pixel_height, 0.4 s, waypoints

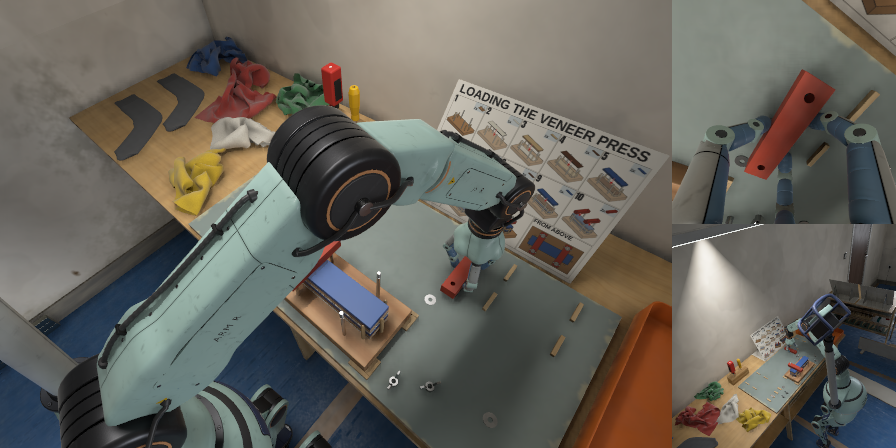R 231 691 394, 0 100 0, 73 0 -68, 50, tips 0 -25 148, 31 19 146, -31 20 147. Base. Camera 741, -6 79 61, 100 7 0

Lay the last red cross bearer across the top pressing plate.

R427266156500500500485t500504499i500497500m500498500 B500500500
